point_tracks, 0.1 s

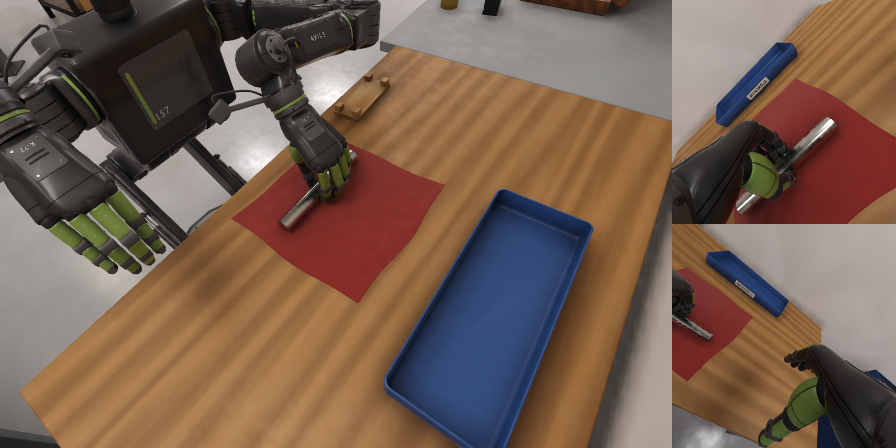R -261 3 452, 9 59 80, 79 45 -42, 96, tips 15 -12 123, 21 106 124, 4 106 125, -13 107 122, -28 104 102. L -31 -65 646, 8 58 81, -69 -55 47, 19, tips 16 -31 124, 21 -66 126, 4 -64 126, -13 -62 122, -28 -63 110. Base. Camera 1376, -8 -59 -81
0: (56.3, 153.6, 0.356)
1: (100.0, 205.3, 0.476)
2: (151.4, 247.9, 0.428)
3: (0.015, -0.012, 0.123)
4: (0.021, 0.106, 0.124)
5: (0.004, 0.106, 0.125)
6: (-0.013, 0.107, 0.122)
7: (-0.028, 0.104, 0.102)
10: (308.1, 133.6, 0.549)
11: (310.5, 181.1, 0.655)
12: (325.1, 192.1, 0.637)
13: (0.016, -0.031, 0.124)
14: (0.021, -0.066, 0.126)
15: (0.004, -0.064, 0.126)
16: (-0.013, -0.062, 0.122)
17: (-0.028, -0.063, 0.110)
base: (0.000, 0.000, 0.000)

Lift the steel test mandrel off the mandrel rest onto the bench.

0: (56.1, 153.6, 0.356)
1: (99.8, 205.3, 0.476)
2: (151.3, 247.9, 0.428)
10: (307.8, 132.4, 0.546)
11: (305.5, 176.4, 0.659)
12: (330.3, 195.2, 0.628)
13: (0.015, -0.015, 0.124)
14: (0.021, -0.079, 0.125)
15: (0.004, -0.079, 0.125)
16: (-0.013, -0.078, 0.122)
17: (-0.028, -0.078, 0.110)
